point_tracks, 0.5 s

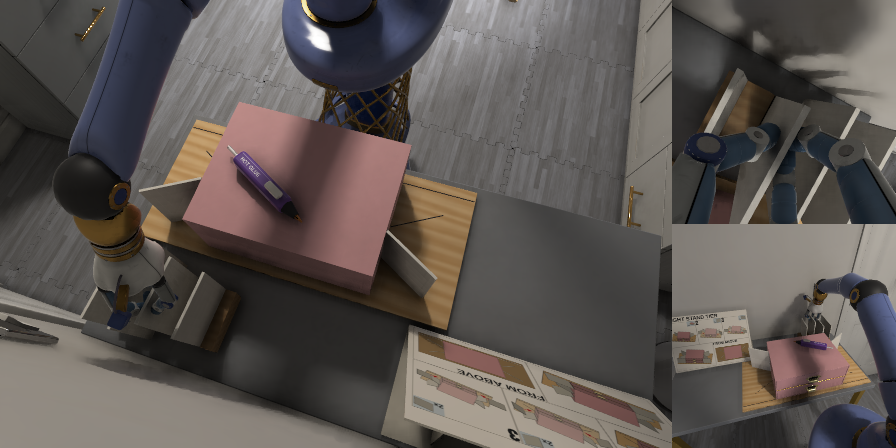R -288 124 651, -9 66 75, -94 -30 15, 0, tips 0 -11 146, 4 3 146, -6 3 145. Base. Camera 807, -4 -36 -93
0: (126.0, 256.9, 0.561)
1: (153.6, 305.5, 0.650)
2: (142.2, 301.3, 0.653)
3: (0.000, -0.011, 0.146)
4: (0.004, 0.003, 0.146)
5: (-0.006, 0.003, 0.145)
base: (0.000, 0.000, 0.000)

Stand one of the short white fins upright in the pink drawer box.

0: (82.1, 184.3, 0.467)
1: (137.5, 253.3, 0.555)
2: (107.1, 250.1, 0.558)
3: (0.000, 0.011, 0.132)
4: (-0.021, -0.012, 0.123)
5: (0.020, -0.011, 0.124)
